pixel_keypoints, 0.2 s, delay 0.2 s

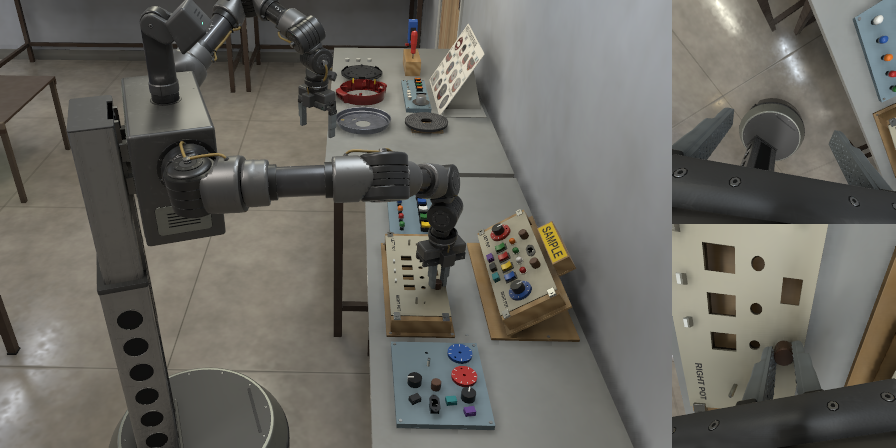R 255 145 1620, 0 84 55, 95 -18 27, 20. L -55 -287 1916, 0 84 55, 71 38 -59, 110. Camera 1069, 0 -84 -54

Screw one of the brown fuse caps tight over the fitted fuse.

R604527500594585505607586496 L480297500
